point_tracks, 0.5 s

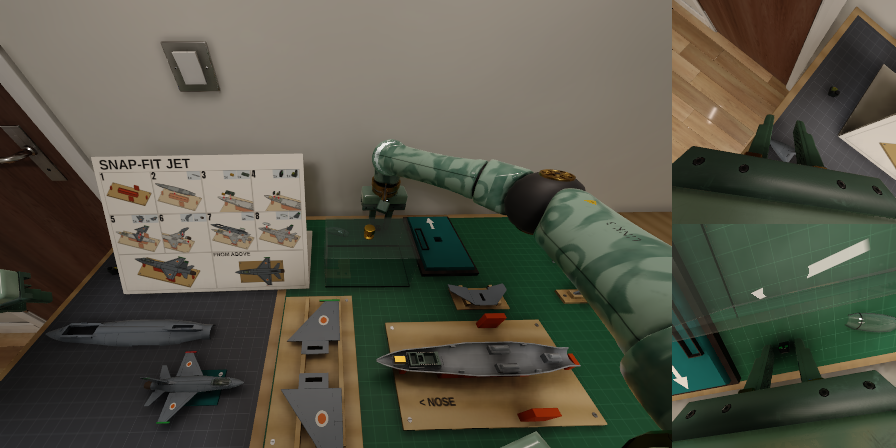R 123 3 681, 0 73 68, -100 1 -1, 30. L -583 148 452, -21 35 91, 89 -31 33, 29. Base. Camera 1288, 0 -73 -68
0: (383.5, 189.5, 0.600)
1: (386.4, 223.9, 0.682)
2: (369.1, 224.0, 0.681)
10: (-50.4, 296.3, 0.342)
11: (46.1, 295.4, 0.460)
12: (12.6, 306.1, 0.444)
base: (0.000, 0.000, 0.000)

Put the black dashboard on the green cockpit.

0: (383.3, 189.9, 0.600)
1: (382.7, 224.2, 0.682)
2: (372.3, 224.3, 0.682)
10: (-50.5, 296.4, 0.342)
11: (46.0, 295.4, 0.460)
12: (12.6, 306.2, 0.444)
